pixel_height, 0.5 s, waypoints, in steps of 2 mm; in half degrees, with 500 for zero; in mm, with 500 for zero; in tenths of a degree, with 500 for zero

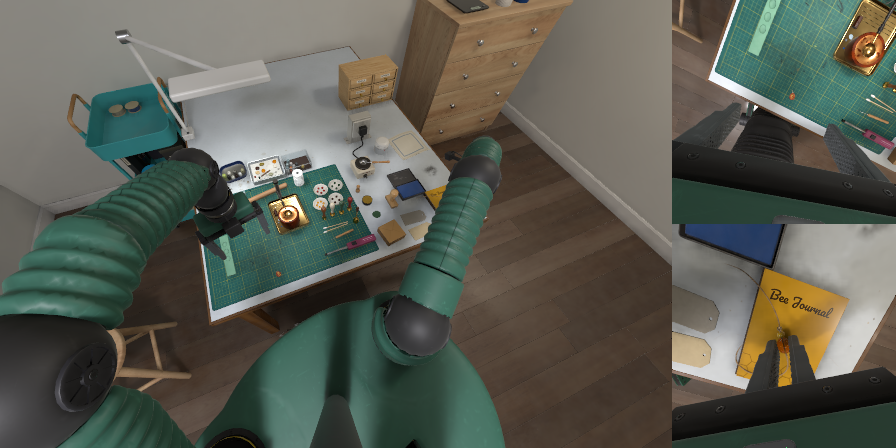R 440 805 571, 0 100 -1, 60 1 80, 15. L -233 574 279, 0 100 0, 81 0 59, 110. Base. Camera 1589, 0 87 50, 100 0 0

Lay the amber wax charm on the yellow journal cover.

R448200384501500500496 L243240507 B500500500
